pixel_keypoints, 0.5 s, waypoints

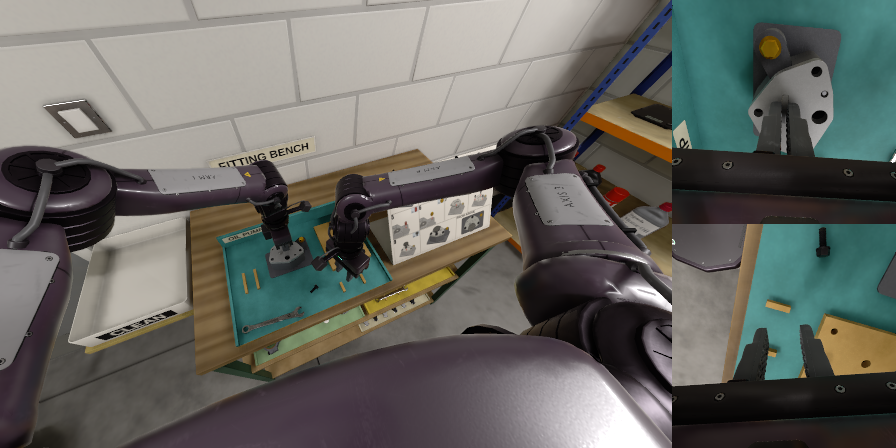R 25 138 640, -3 64 77, -70 -57 44, 30. L -160 69 706, 0 61 79, 37 74 -57, 5. Base. Camera 1485, 0 -61 -79

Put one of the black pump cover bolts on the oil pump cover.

R501538596493591532481574531 L430507412442552417439534432 B500500500
